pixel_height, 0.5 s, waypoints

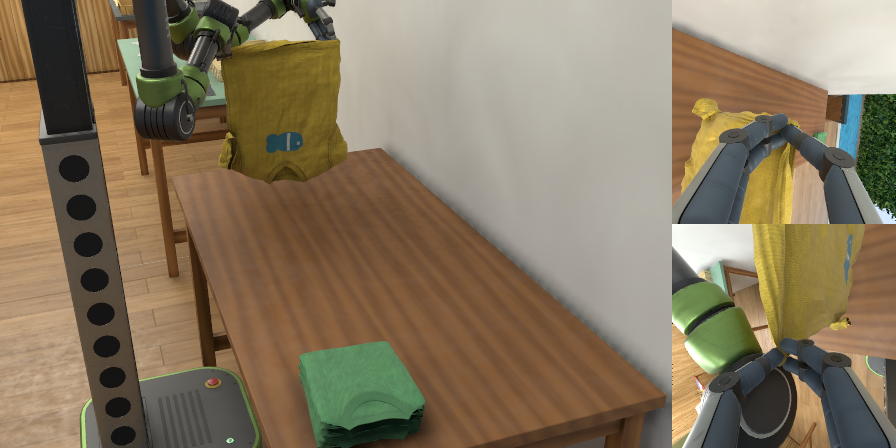R -311 450 2008, -6 76 64, 23 64 -73, 0, tips 0 -9 146, 12 5 147, -12 4 146. L -21 447 2107, 51 67 -55, 22 -71 -67, 0, tips 0 5 146, 12 -5 148, -12 -4 148. Base. Camera 876, -1 43 90, 100 3 0

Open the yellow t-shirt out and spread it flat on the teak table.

R234075374483495500500t500515493i500489495m500490495 L346062376514502509501t500484492i500515493m500514493 B500500500
